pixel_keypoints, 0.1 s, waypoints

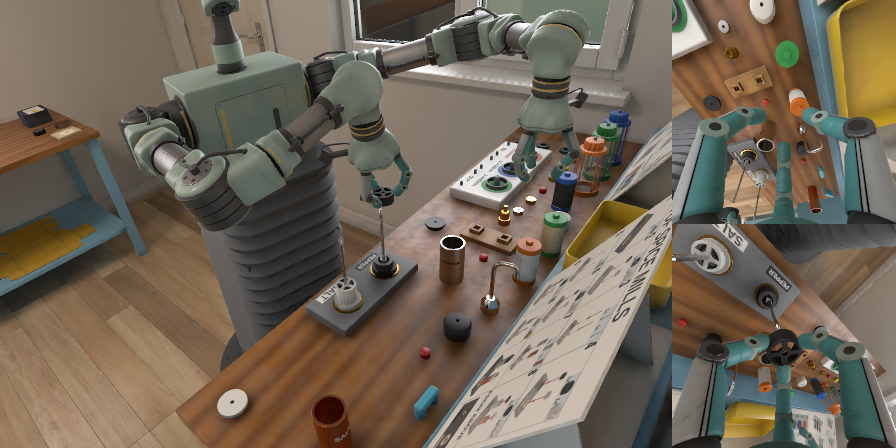R 93 -63 880, 24 65 72, 47 -72 50, 38, tips 0 -27 146, 24 13 146, -23 12 146. L 392 -106 867, 11 82 56, 85 21 -49, 47, tips 0 32 146, 27 -16 147, -27 -16 147. Base. Camera 680, -11 -82 -56

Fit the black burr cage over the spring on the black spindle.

R531392509538471514548449504t500507497i489495496m510495496 L709329498716421501683414498t500500501i500500500m500500500 B500501500
